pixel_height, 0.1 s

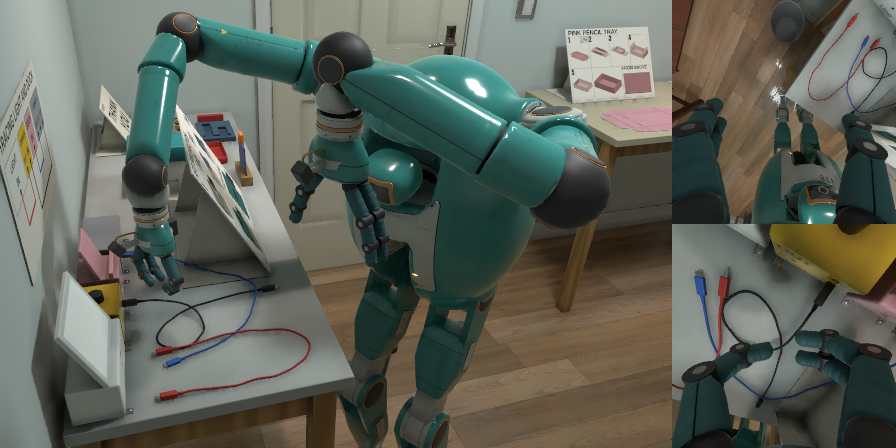R -306 680 904, 1 100 0, -73 0 68, 22, tips 0 -20 129, 12 19 131, -12 19 131. L 14 422 697, 0 100 0, -75 0 66, 126, tips 0 75 145, 12 -74 147, -12 -74 147. Base. Camera 757, 2 51 86, 100 -4 0

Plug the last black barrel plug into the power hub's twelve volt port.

R163288074500529500499t500500500i500500500m500500500 L334232334500500500500 B500500500
